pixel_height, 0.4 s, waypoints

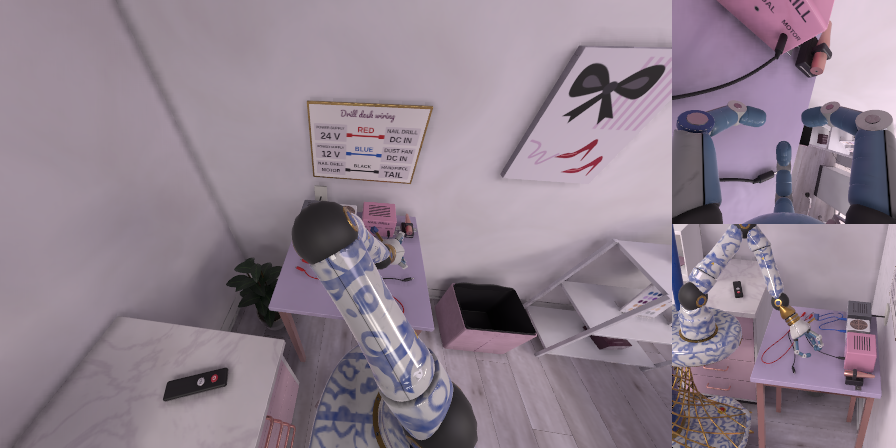R 226 672 518, 44 67 60, 90 -38 -23, 41, tips 0 -29 133, 25 14 133, -25 14 133. Base. Head 4 46. Camera 743, 0 72 70, 100 0 0

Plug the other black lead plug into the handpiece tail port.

R401262065482546519499t500500500i500500500m500500500 B500500500
